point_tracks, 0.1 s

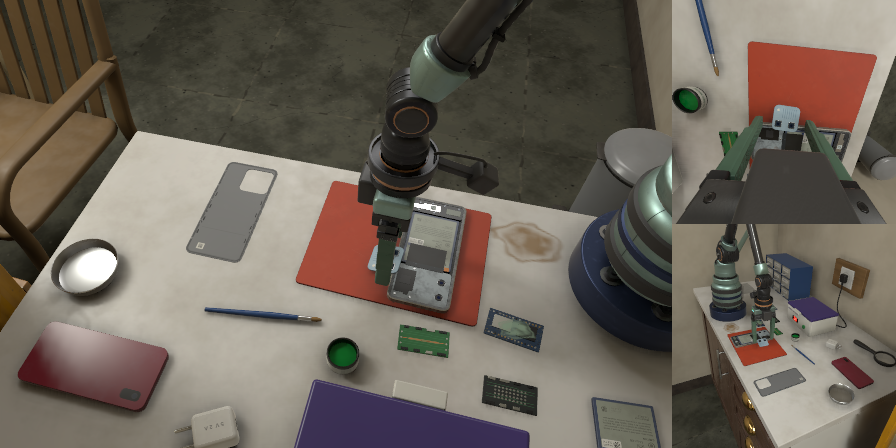R 65 34 667, 0 60 80, 27 -77 58, 62. Camera 582, 0 -60 -80
0: (398.0, 186.0, 0.571)
1: (381.1, 278.2, 0.643)
2: (395.4, 224.8, 0.691)

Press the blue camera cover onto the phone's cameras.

0: (393.0, 190.1, 0.582)
1: (376.5, 280.3, 0.654)
2: (390.8, 227.6, 0.702)
